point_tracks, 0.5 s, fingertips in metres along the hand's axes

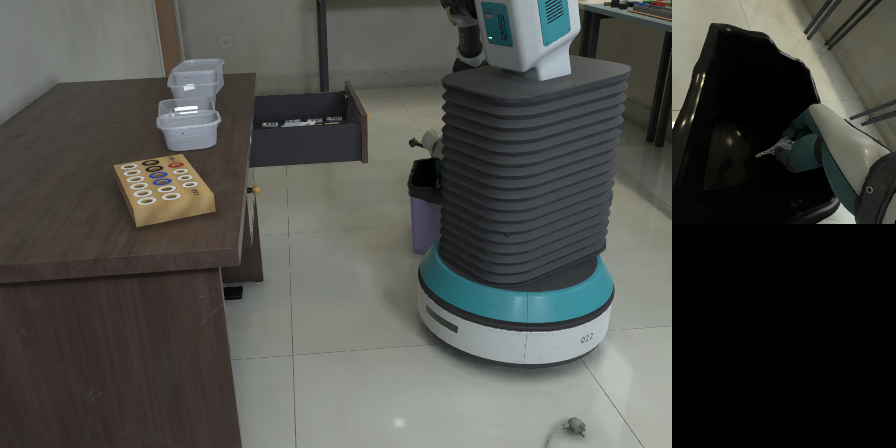R 402 -147 2362, 3 91 42, 64 -34 69, 0, tips 15 39 123, 17 52 124, 6 45 63, -10 43 56, -22 42 51. Base. Camera 1141, -3 -91 -42
0: (444.7, 152.6, 2.311)
1: (442.1, 184.2, 2.355)
2: (444.9, 182.5, 2.368)
3 thumb: (0.015, 0.039, 0.123)
4 index: (0.017, 0.052, 0.124)
5 middle: (0.006, 0.045, 0.063)
6 ring: (-0.010, 0.043, 0.056)
7 little: (-0.022, 0.042, 0.051)
base: (0.000, 0.000, 0.000)

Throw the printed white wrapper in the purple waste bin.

0: (444.9, 151.5, 2.310)
1: (440.4, 184.2, 2.345)
2: (446.8, 180.5, 2.376)
3 thumb: (0.015, 0.019, 0.124)
4 index: (0.015, 0.074, 0.125)
5 middle: (0.006, 0.044, 0.074)
6 ring: (-0.010, 0.040, 0.064)
7 little: (-0.021, 0.039, 0.059)
